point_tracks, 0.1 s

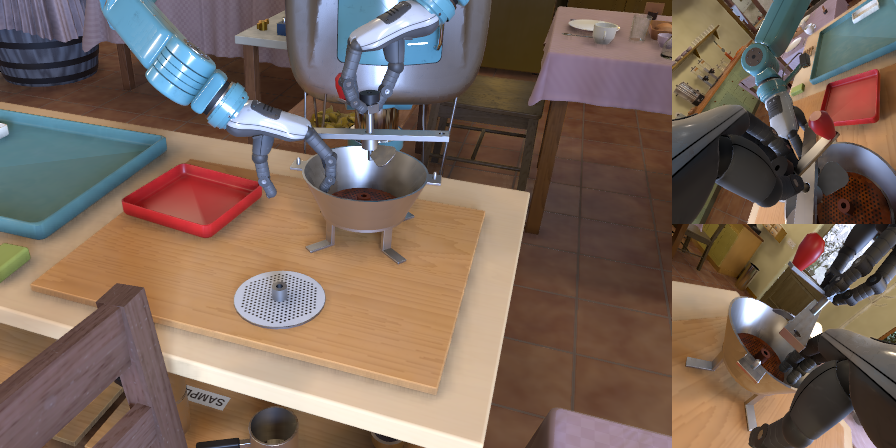R -52 -57 892, 23 84 49, 97 -17 -17, 68, tips 15 4 124, 21 90 126, 4 83 126. L 45 -169 857, -12 87 48, 93 -7 35, 11, tips 15 -34 124, 21 -58 125, 4 -60 125. Base. Camera 521, 2 -86 -52
0: (275.5, 103.9, 0.833)
1: (269.1, 188.1, 0.899)
2: (328.2, 177.2, 0.885)
3: (0.015, 0.004, 0.124)
4: (0.021, 0.090, 0.126)
5: (0.004, 0.083, 0.126)
10: (381.0, 9.2, 0.798)
11: (377.8, 99.7, 0.862)
12: (357.2, 99.7, 0.851)
13: (0.015, -0.034, 0.124)
14: (0.021, -0.058, 0.125)
15: (0.004, -0.060, 0.125)
base: (0.000, 0.000, 0.000)

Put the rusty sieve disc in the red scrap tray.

0: (264.9, 81.8, 0.816)
1: (265.5, 167.9, 0.881)
2: (312.3, 159.1, 0.869)
3: (0.015, 0.017, 0.124)
4: (0.021, 0.079, 0.125)
5: (0.004, 0.077, 0.125)
10: (381.4, 5.4, 0.796)
11: (374.5, 96.4, 0.858)
12: (361.1, 96.3, 0.851)
13: (0.017, -0.049, 0.119)
14: (0.020, -0.047, 0.121)
15: (0.004, -0.055, 0.123)
